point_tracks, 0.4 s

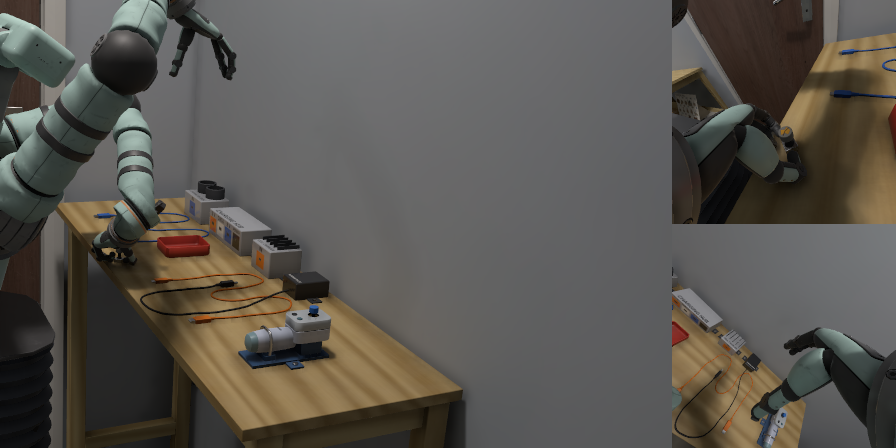R -240 -270 1553, -9 96 27, 87 -6 49, 81, tips 13 -10 103, 18 89 104, 3 90 105. L -458 83 1823, 7 71 70, 96 15 -24, 16, tips 17 -18 90, 15 -57 89, 5 -36 62. Base. Camera 614, 9 -96 -27
0: (203.4, 2.0, 1.520)
1: (172.8, 70.3, 1.528)
2: (226.2, 72.0, 1.577)
3: (0.013, -0.010, 0.103)
4: (0.018, 0.089, 0.104)
5: (0.003, 0.090, 0.105)
10: (101.3, 221.8, 1.739)
11: (123.6, 264.0, 1.819)
12: (108.2, 261.2, 1.828)
13: (0.017, -0.018, 0.090)
14: (0.015, -0.057, 0.089)
15: (0.005, -0.036, 0.062)
base: (0.000, 0.000, 0.000)

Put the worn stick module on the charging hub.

0: (203.9, 2.0, 1.522)
1: (173.2, 70.2, 1.529)
2: (226.6, 72.0, 1.579)
10: (103.7, 223.2, 1.742)
11: (124.4, 265.1, 1.822)
12: (111.5, 262.8, 1.829)
13: (0.014, -0.024, 0.091)
14: (0.014, -0.056, 0.092)
15: (0.005, -0.036, 0.063)
